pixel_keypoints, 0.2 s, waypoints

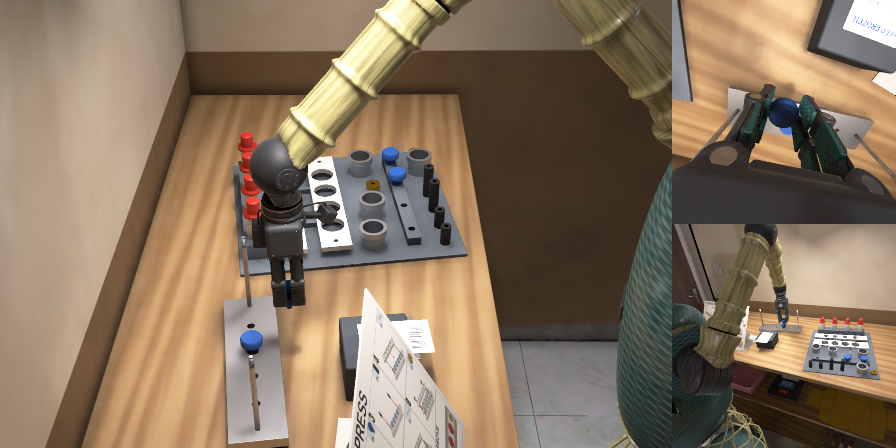R -76 102 1502, 3 81 59, 7 58 -81, 34. Base. Camera 1088, -2 -81 -59

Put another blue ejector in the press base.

R429532475435616467435628485 B500500500
